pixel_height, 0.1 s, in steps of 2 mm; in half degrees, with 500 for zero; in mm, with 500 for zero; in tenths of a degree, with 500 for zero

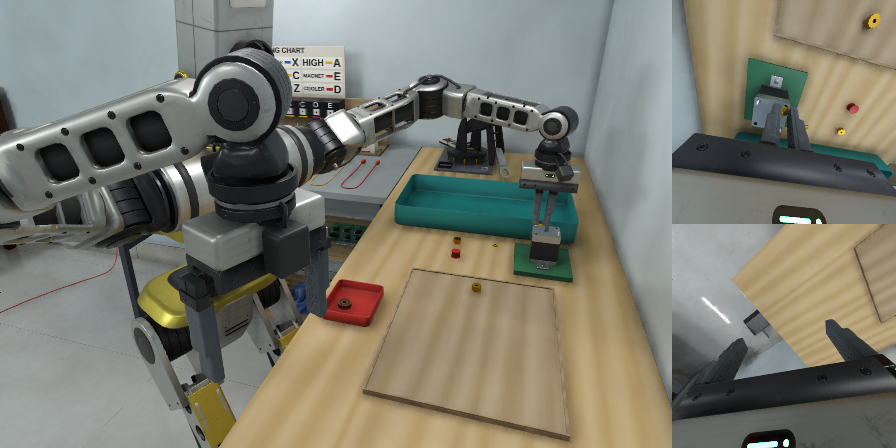R -68 270 360, 0 100 0, 69 0 73, 110. L 434 443 966, -1 100 1, -95 -1 33, 11. Base. Camera 1369, -1 42 91, 100 3 0

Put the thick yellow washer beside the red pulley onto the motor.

L557218464500500499489 B500500500
